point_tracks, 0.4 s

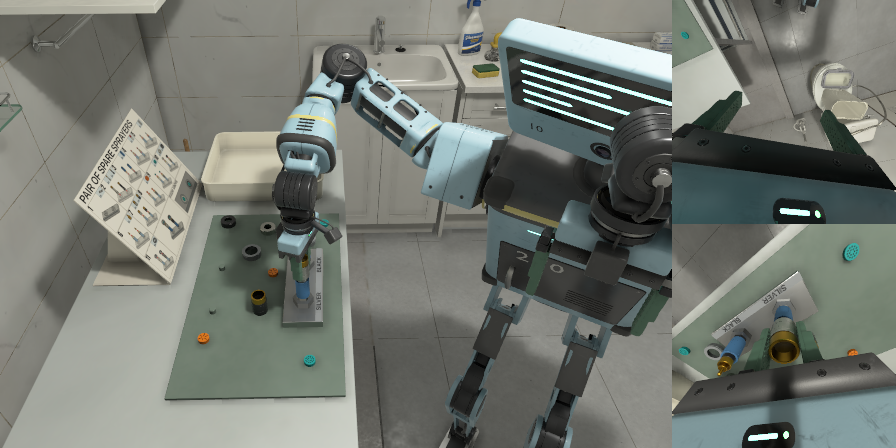R -75 96 1095, 1 77 64, -33 61 -73, 34. L 298 95 606, 0 77 64, 85 33 -40, 110. Base. Camera 912, 0 -77 -64
0: (297.6, 225.0, 1.019)
1: (305.2, 259.1, 1.115)
2: (295.8, 275.8, 1.076)
10: (619.2, 225.3, 0.529)
11: (642.9, 324.0, 0.580)
12: (528.9, 281.2, 0.632)
base: (0.000, 0.000, 0.000)

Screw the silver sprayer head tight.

0: (296.8, 225.1, 1.018)
1: (295.9, 256.5, 1.121)
2: (303.0, 278.3, 1.070)
10: (618.5, 225.3, 0.529)
11: (642.2, 324.0, 0.580)
12: (528.3, 281.2, 0.632)
